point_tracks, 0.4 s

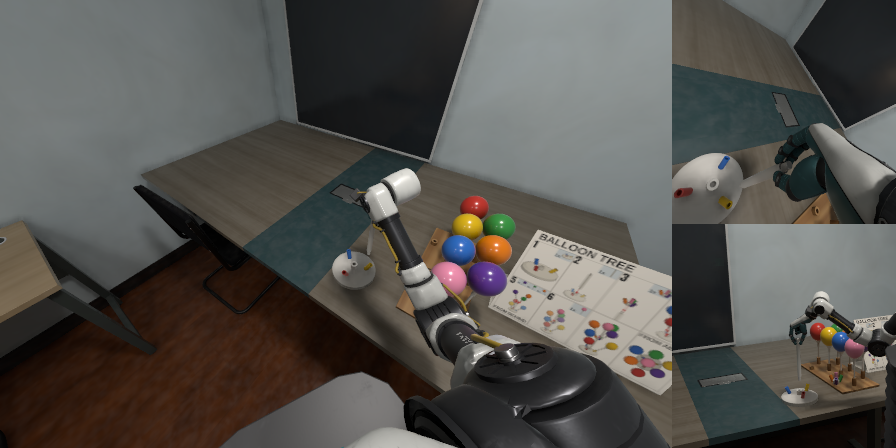R 124 -20 734, 1 70 71, -14 -70 70, 8, tips 15 36 124, 23 58 124, 5 61 125, -10 43 56, -22 42 51. Base. Camera 750, 0 -72 -69
0: (377.5, 186.8, 0.649)
1: (374.1, 219.8, 0.724)
2: (371.9, 213.9, 0.744)
3: (0.015, 0.036, 0.124)
4: (0.023, 0.058, 0.124)
5: (0.005, 0.061, 0.125)
6: (-0.010, 0.043, 0.056)
7: (-0.022, 0.042, 0.051)
base: (0.000, 0.000, 0.000)

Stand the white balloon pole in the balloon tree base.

0: (361.2, 193.0, 0.623)
1: (359.3, 225.2, 0.702)
2: (356.9, 220.8, 0.716)
3: (0.015, 0.052, 0.118)
4: (0.021, 0.051, 0.121)
5: (0.005, 0.048, 0.119)
6: (-0.010, 0.043, 0.055)
7: (-0.022, 0.041, 0.051)
